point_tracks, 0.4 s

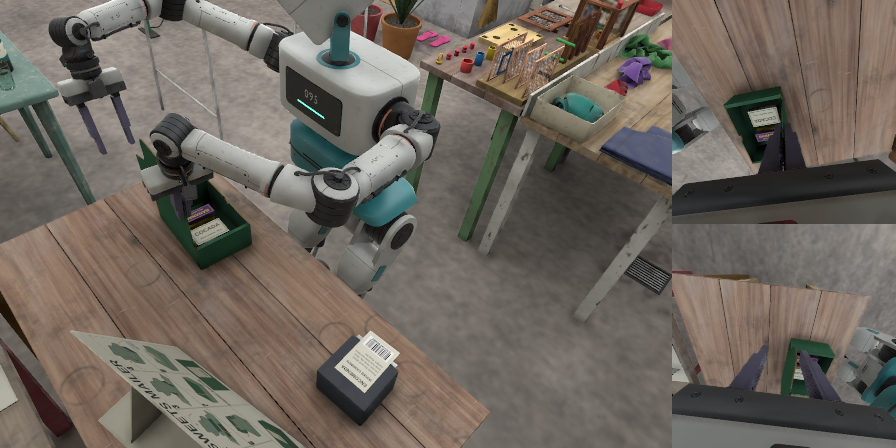R -535 -196 1143, 13 83 55, 75 -44 49, 58. L -341 -27 1046, -21 50 84, -80 40 -44, 5. Base. Camera 1722, 6 -70 -71
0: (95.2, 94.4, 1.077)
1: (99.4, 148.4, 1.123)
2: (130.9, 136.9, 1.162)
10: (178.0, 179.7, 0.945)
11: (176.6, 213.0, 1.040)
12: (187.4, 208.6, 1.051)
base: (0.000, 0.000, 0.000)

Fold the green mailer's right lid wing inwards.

0: (102.5, 113.5, 1.088)
1: (106.2, 166.1, 1.135)
2: (137.2, 154.2, 1.173)
10: (178.0, 180.0, 0.944)
11: (177.6, 212.7, 1.041)
12: (186.1, 209.2, 1.050)
